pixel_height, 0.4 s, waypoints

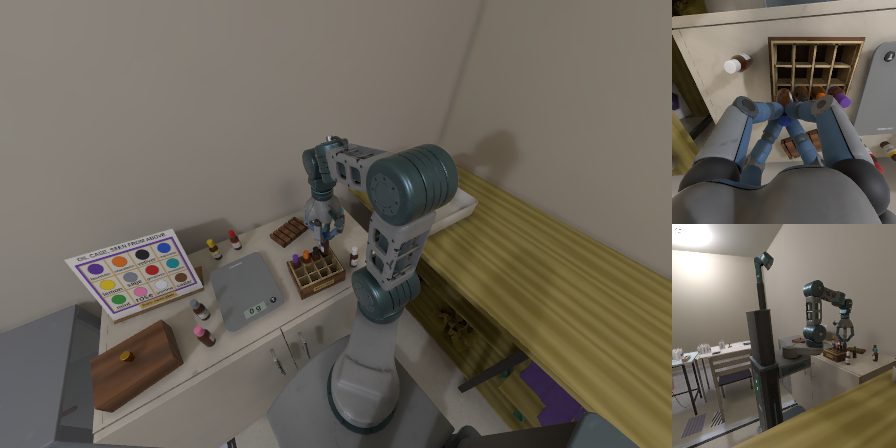R -37 558 508, 0 100 0, -96 0 30, 12, tips 0 -14 157, 16 0 156, 0 16 157, -15 0 157. Base. Camera 710, 0 71 70, 100 0 0

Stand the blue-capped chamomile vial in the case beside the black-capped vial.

R324239122500500500488t500520489i473499482m500471481r528499482 B500500500
